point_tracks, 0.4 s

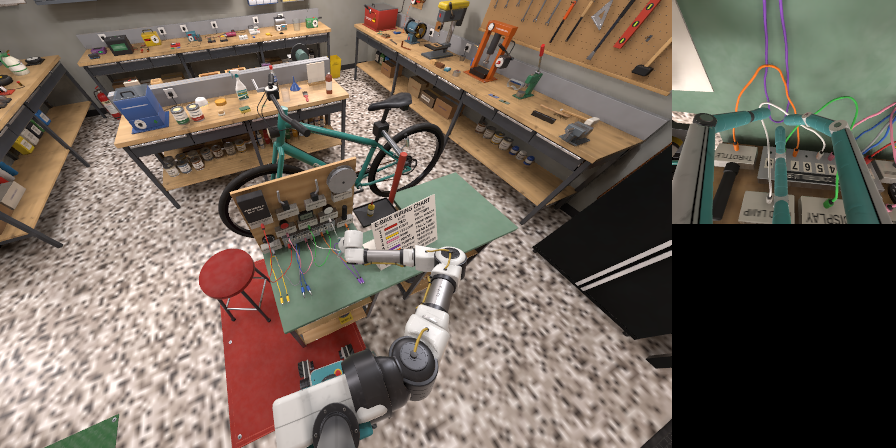R 31 141 1218, -15 26 95, -99 -5 -14, 20, tips 0 -28 200, 5 4 200, -14 2 201. Base. Camera 1165, -1 -59 -80
0: (344.9, 245.4, 1.103)
1: (344.3, 249.1, 1.221)
2: (337.1, 248.9, 1.215)
3: (0.000, -0.028, 0.200)
4: (0.005, 0.004, 0.200)
5: (-0.014, 0.002, 0.201)
base: (0.000, 0.000, 0.000)

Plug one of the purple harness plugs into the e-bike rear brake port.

0: (349.2, 248.1, 1.093)
1: (350.5, 259.6, 1.190)
2: (345.3, 254.4, 1.204)
3: (0.000, -0.028, 0.199)
4: (0.006, 0.003, 0.199)
5: (-0.015, 0.001, 0.202)
